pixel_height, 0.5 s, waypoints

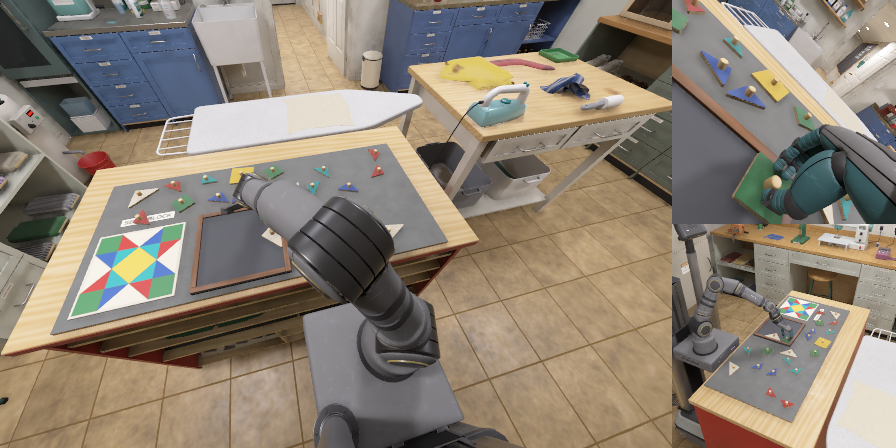R -207 533 439, -3 100 2, -15 -2 99, 21, tips 12 23 104, 18 56 105, 3 56 105. Base. Head -14 54. Camera 574, 0 81 58, 100 0 0

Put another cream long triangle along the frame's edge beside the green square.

R271198062500500500501t500500500i500500500m500500500 B500500500
